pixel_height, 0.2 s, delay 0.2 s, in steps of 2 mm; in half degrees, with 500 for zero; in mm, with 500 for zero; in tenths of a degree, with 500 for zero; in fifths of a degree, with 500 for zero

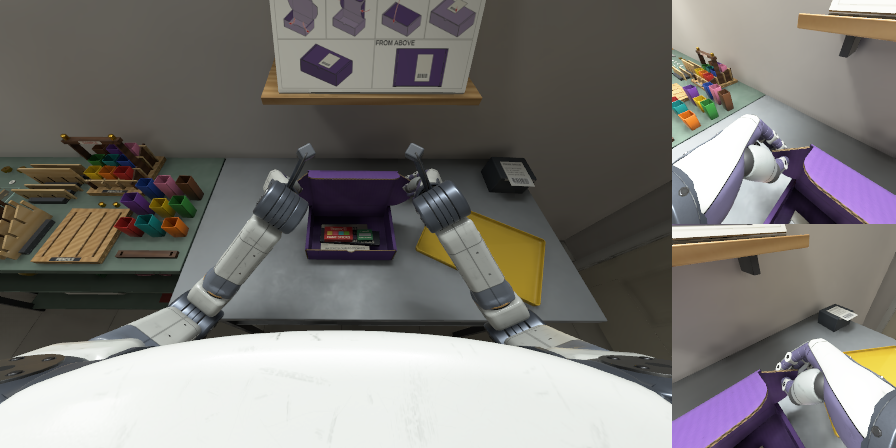R 181 446 405, -38 76 52, 80 -1 60, 0, tips 9 52 119, 26 55 125, 4 66 127, -12 53 120, -28 54 109. L -98 446 403, 37 77 52, 80 1 -59, 0, tips 10 -46 121, 16 -56 125, 3 -61 127, -13 -49 121, -28 -53 110. Base. Head 0 57. Camera 1428, 0 84 54, 100 0 0

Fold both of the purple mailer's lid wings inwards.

R392187491499513500500t509517491i494484493m500486494r500500500l500500500 L309187490500486499500t509478489i504517493m502512495r500498501l500500500 B500500500
